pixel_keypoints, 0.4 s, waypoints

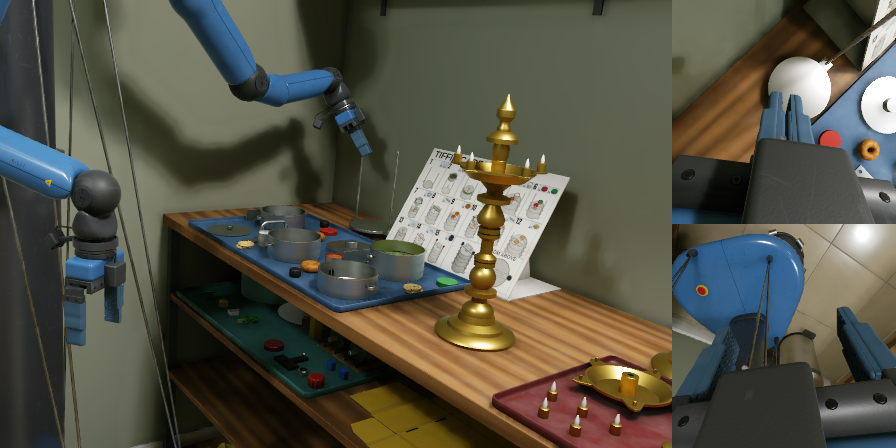R -398 168 1096, -9 97 23, -24 21 -95, 94. L 84 -208 1885, 46 89 5, -29 21 -93, 5. Base. Camera 1308, 8 -97 -24

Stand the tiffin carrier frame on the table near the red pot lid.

R261546500 L508343502527399504528397500 B500500500
